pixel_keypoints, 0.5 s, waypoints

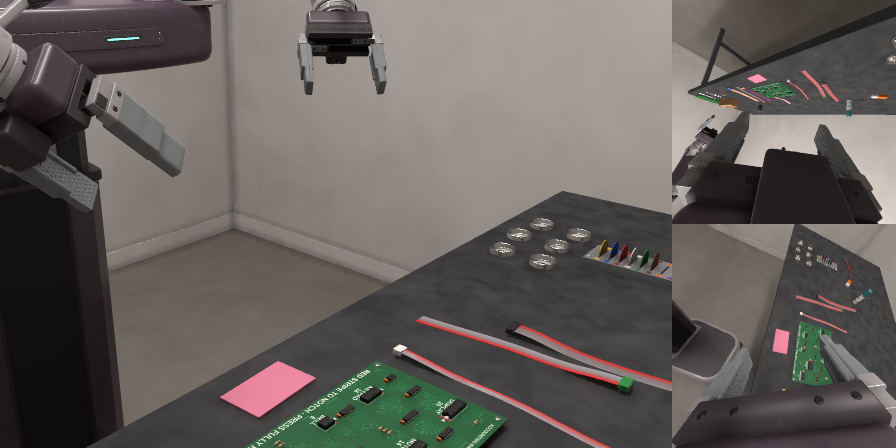R -180 -42 596, 53 47 70, 85 -27 -46, 94. L 13 -205 1013, 10 86 -51, 99 -3 14, 94. Camera 423, 2 -94 -35

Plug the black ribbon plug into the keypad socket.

R168298501 L547283493559405513498389590
